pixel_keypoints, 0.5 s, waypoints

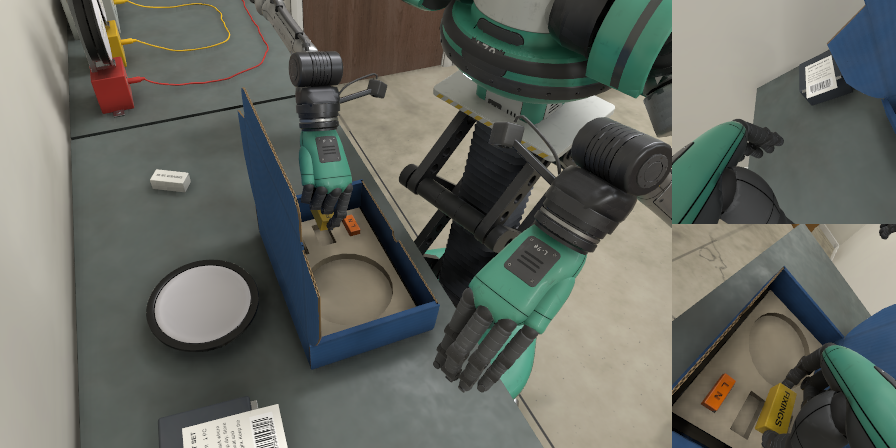R -18 -24 861, -19 65 73, 34 74 -57, 28, tips 14 18 124, 15 77 125, 6 45 62, -10 43 56, -22 42 51. L 157 115 563, -1 70 72, 77 -46 45, 96, tips 15 12 123, 21 -106 124, 4 -106 125, -12 -107 122, -28 -104 102. Base. Camera 687, 1 -70 -72

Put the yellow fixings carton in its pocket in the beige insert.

R503407522487475515492497525t501515497i501485497m500499501r500500500l501499501 L672550500
